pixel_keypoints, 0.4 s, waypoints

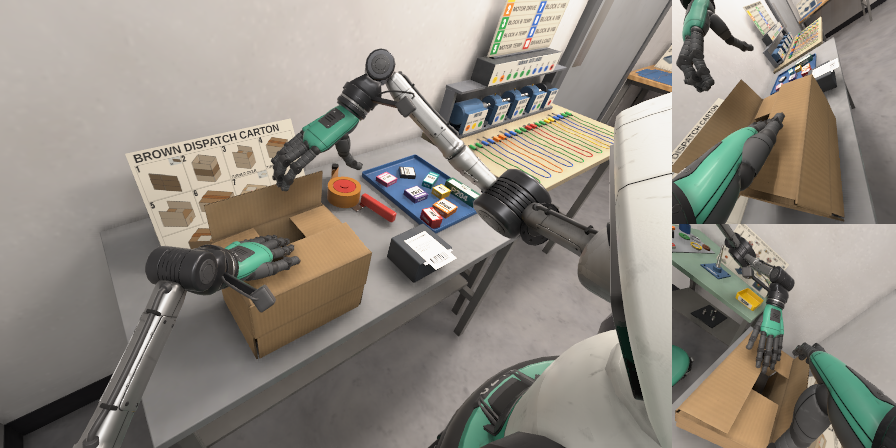R -26 -83 658, -11 76 64, -83 28 -48, 96, tips 15 -37 106, 21 130 107, 4 131 108, -12 131 105, -31 125 83. L -135 119 625, -2 67 74, -42 67 -61, 28, tips 55 -104 74, 23 -141 100, 5 -152 103, -18 -145 97, -40 -121 88. Base. Camera 692, 7 -74 -66

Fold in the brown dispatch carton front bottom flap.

R491346500510425500459445501t501499501i500500500m500500500r500500500l500500500 L413524434419600453434567451t500500501i503501499m500499499r500500501l499498497 B500500500
